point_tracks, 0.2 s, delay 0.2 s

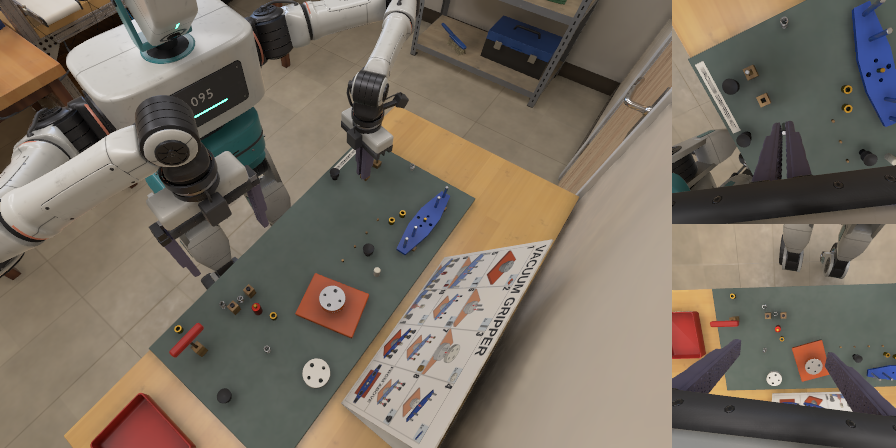R -182 31 644, 2 52 86, 75 -58 33, 128. L 70 -134 971, 2 51 86, 60 68 -42, 7. Base. Camera 863, -2 -52 -86
0: (205.6, 201.4, 0.541)
1: (189.2, 268.5, 0.619)
2: (262.8, 216.6, 0.668)
10: (364.9, 137.3, 0.868)
11: (365.8, 173.7, 0.965)
12: (359.2, 167.2, 0.977)
base: (0.000, 0.000, 0.000)

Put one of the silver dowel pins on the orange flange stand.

0: (205.6, 201.8, 0.541)
1: (189.3, 268.8, 0.619)
2: (262.9, 216.8, 0.668)
10: (356.2, 170.7, 0.810)
11: (357.2, 205.0, 0.909)
12: (352.0, 199.5, 0.917)
